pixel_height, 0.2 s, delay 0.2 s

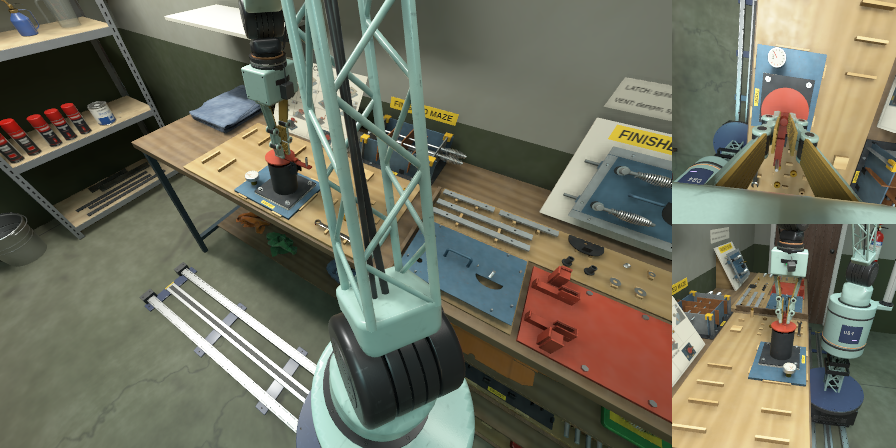R -169 489 754, -1 100 -2, 55 2 84, 15. Base. Camera 678, 0 74 67, 100 0 0

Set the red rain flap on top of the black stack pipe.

R281150181502500499494 B500500500
